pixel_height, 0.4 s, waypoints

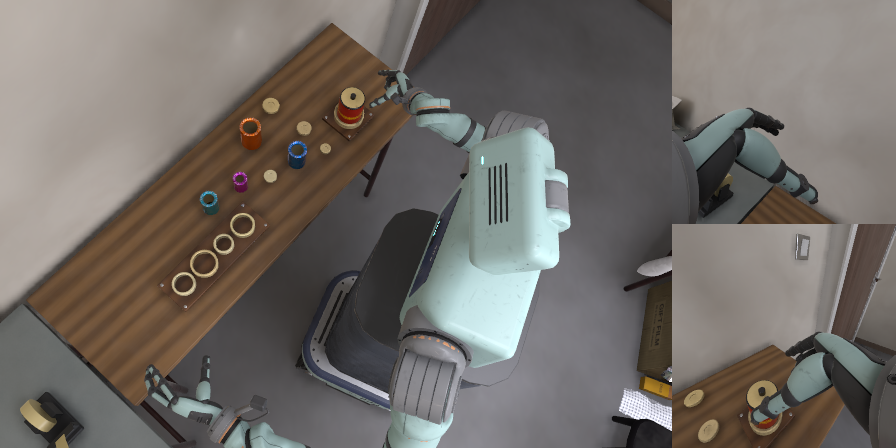R 225 1223 784, -68 71 19, 24 -2 97, 57, tips 13 -8 104, 13 87 104, 5 36 62. L -176 1067 89, -34 28 90, 90 37 23, 81, tips 13 10 103, 18 -89 104, 3 -89 105. Base. Camera 1448, 9 94 32, 100 -10 0

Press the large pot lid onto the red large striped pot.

R380087239500500500503t500498500i500502500m500500500 L178365381 B500500500
